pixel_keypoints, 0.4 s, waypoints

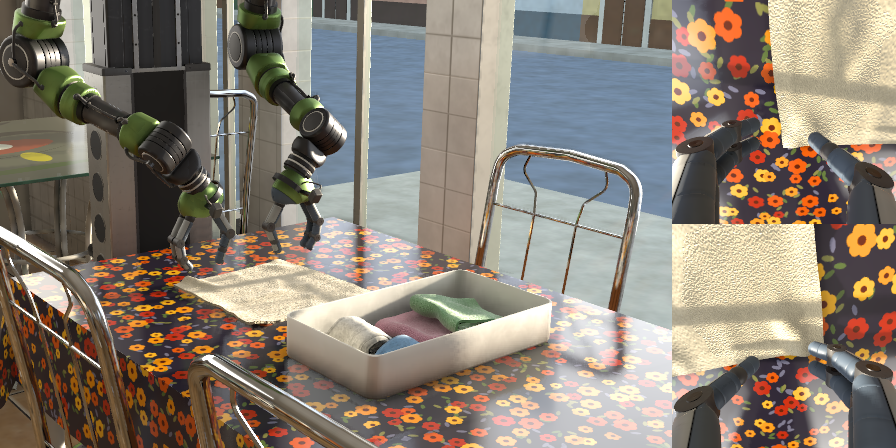R -255 67 1886, -2 96 26, -83 13 -55, 53, tips 0 -36 146, 12 35 147, -12 34 147. L -88 40 1994, -2 96 26, -83 14 -55, 52, tips 0 35 146, 12 -34 146, -12 -34 146. Base. Camera 1391, 2 -96 -26

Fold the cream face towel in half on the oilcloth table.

R361458497378544496348553498t500500500i500500500m500501500 L459439502444529502474521502t500500499i500500500m500500500 B500500500
